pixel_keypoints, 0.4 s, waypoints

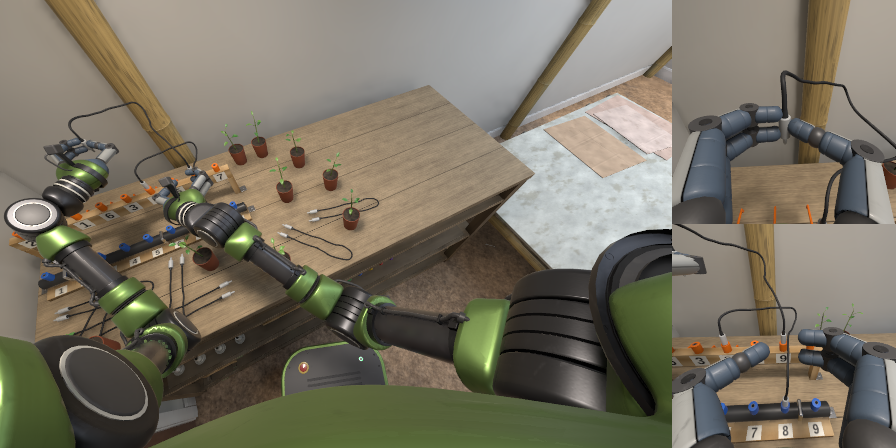R -396 -120 662, -40 -69 60, 90 -42 13, 28, tips 0 -23 130, 12 22 130, -12 21 131. L -619 -202 633, -42 -78 46, 90 -30 30, 5, tips 0 12 128, 12 -10 131, -12 -10 130. Base. Camera 1608, 0 -51 -86

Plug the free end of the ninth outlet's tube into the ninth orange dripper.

R354470499343431498358421497t500500500i500501500m500500500 L256432507260378497252380502t500494497i500505498m500505498 B500500500
